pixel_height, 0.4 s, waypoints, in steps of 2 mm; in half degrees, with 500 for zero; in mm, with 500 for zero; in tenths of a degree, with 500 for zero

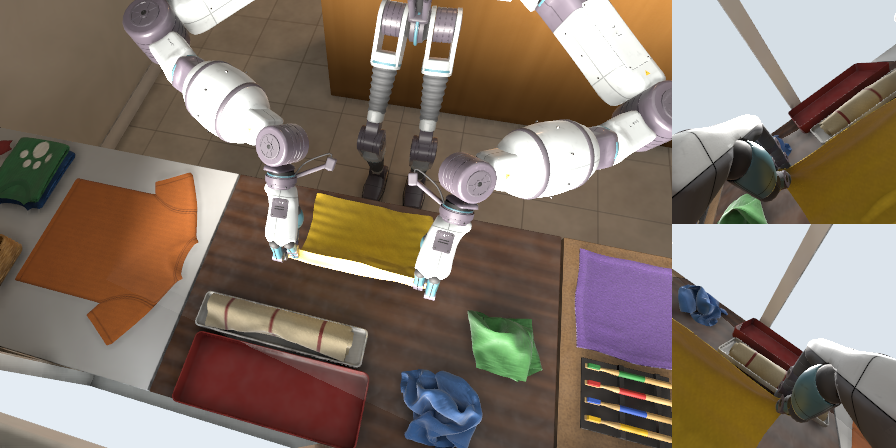R -159 889 381, -3 99 -12, -19 -12 -97, 0, tips 20 51 154, 30 63 155, 6 60 154. L 136 888 302, -4 99 -13, 32 13 94, 0, tips 21 -54 151, 29 -69 155, 6 -66 152. Base. Camera 1812, -6 89 45, 100 7 0

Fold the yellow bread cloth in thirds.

R289263449496500501500t505531487i499478490m501492495 L421293449495500502500t504478490i499519492m500504498 B500500500
